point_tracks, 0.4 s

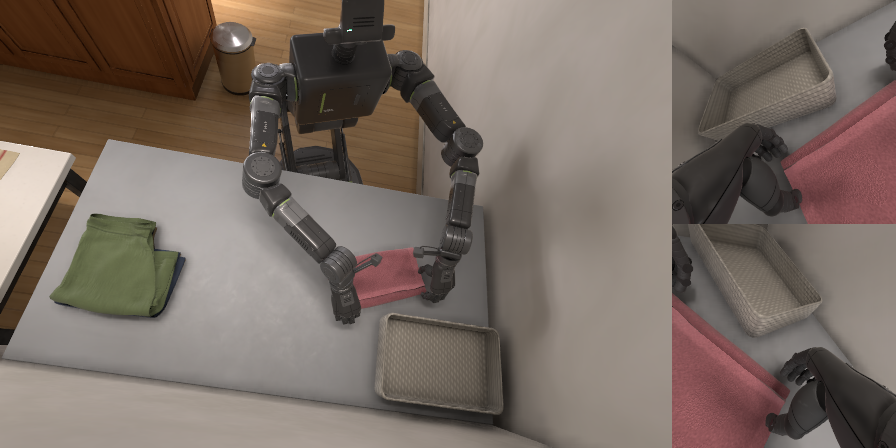R 34 230 978, -10 19 98, 32 94 -15, 56, tips 15 11 124, 21 82 125, 4 82 125, -12 83 122, -27 85 109. L 276 187 1028, -23 21 95, -15 -97 18, 56, tips 15 -11 124, 21 -82 125, 4 -82 125, -13 -83 121, -28 -85 110. Base. Camera 1039, 12 -37 -92
0: (352.4, 301.3, 0.861)
1: (342.2, 287.2, 0.984)
2: (350.5, 311.8, 0.972)
3: (0.015, 0.011, 0.124)
4: (0.021, 0.082, 0.125)
5: (0.004, 0.082, 0.125)
6: (-0.012, 0.083, 0.122)
7: (-0.027, 0.085, 0.109)
10: (442.7, 280.2, 0.914)
11: (419.9, 270.0, 1.035)
12: (424.6, 294.1, 1.021)
13: (0.015, -0.011, 0.124)
14: (0.021, -0.082, 0.125)
15: (0.004, -0.082, 0.125)
16: (-0.013, -0.083, 0.121)
17: (-0.028, -0.085, 0.110)
base: (0.000, 0.000, 0.000)

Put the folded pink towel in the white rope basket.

0: (358.0, 299.6, 0.864)
1: (345.9, 287.5, 0.987)
2: (355.6, 311.6, 0.974)
4: (0.021, 0.083, 0.125)
6: (-0.012, 0.082, 0.122)
10: (433.6, 282.2, 0.909)
11: (412.8, 272.7, 1.032)
12: (417.7, 297.0, 1.015)
